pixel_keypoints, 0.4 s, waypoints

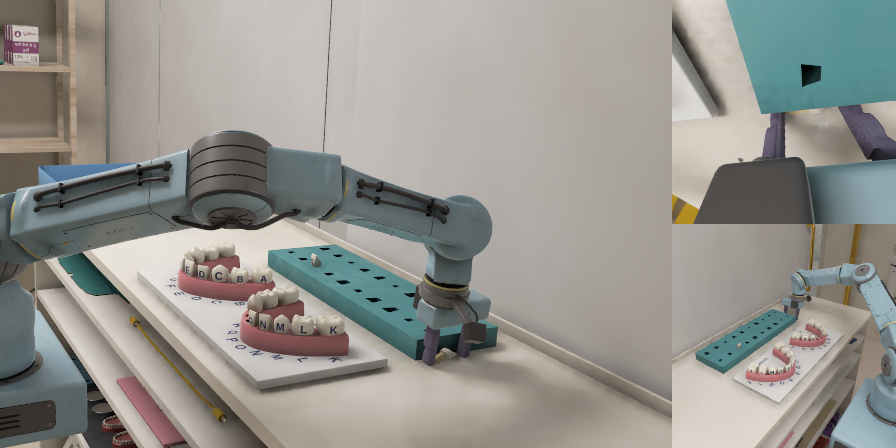R 138 187 1214, -13 93 34, 83 -9 55, 55. Base. Camera 471, 6 -97 -23

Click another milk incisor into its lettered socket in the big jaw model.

R608580500586698509604691491 B500500500
